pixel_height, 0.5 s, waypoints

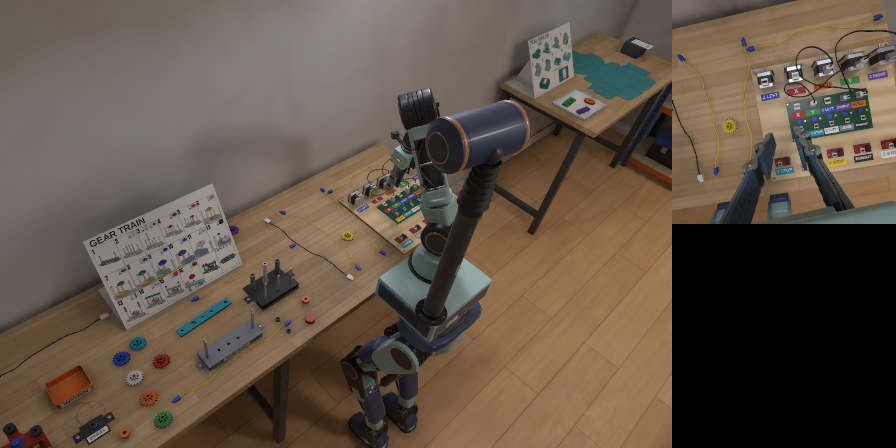R 321 1195 1415, -11 99 11, 69 0 73, 32. Base. Camera 1384, 7 71 70, 100 -9 0

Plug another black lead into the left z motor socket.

R393183189500500500500 B482568499
